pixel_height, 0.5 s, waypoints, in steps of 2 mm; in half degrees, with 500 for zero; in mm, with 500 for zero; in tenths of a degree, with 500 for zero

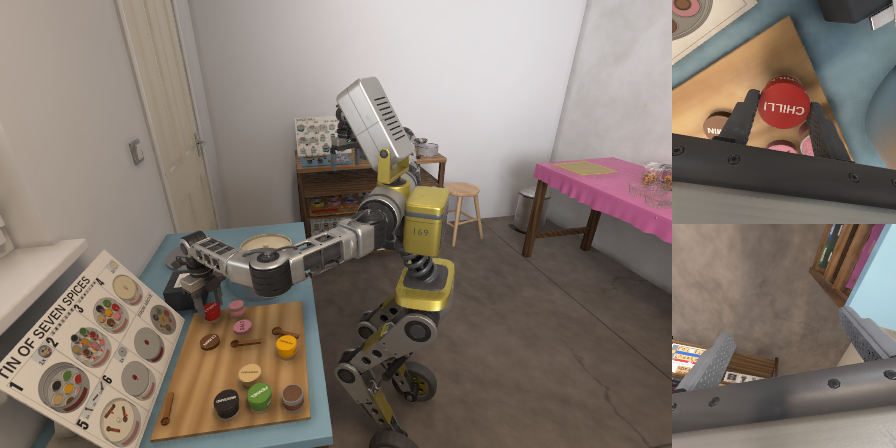R 27 430 1467, 0 100 0, -81 0 -59, 110. L -389 651 822, 0 100 0, 56 0 83, 51. Base. Camera 1508, -2 43 90, 100 4 0

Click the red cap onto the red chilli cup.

R345164539 L210306427500500500513
